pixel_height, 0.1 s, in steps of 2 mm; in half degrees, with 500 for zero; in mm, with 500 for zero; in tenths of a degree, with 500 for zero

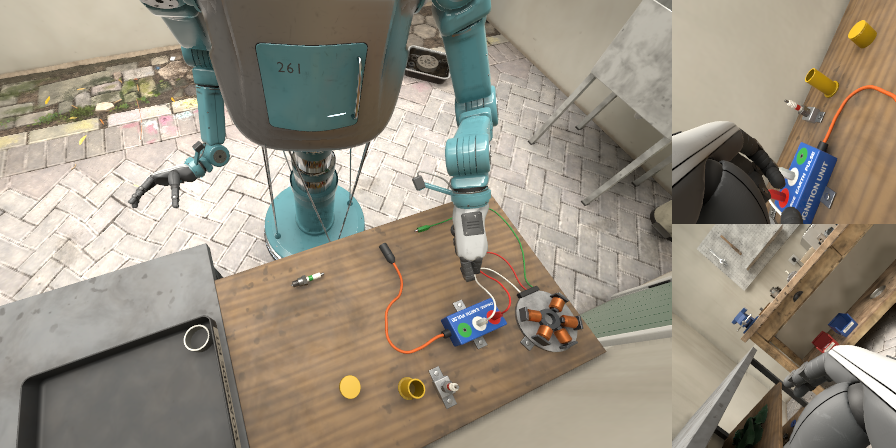R -453 716 437, -9 -1 -100, -99 7 9, 96, tips 15 -12 123, 21 106 124, 4 106 125. L 284 572 223, 27 96 -13, 0 13 99, 12, tips 17 -28 106, 17 -66 108, 7 -43 74. Base. Camera 1460, 4 88 47, 100 -5 0

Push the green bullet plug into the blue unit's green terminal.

R154202372 L460248443500494524501t500500500i500499500m500499499 B500500500
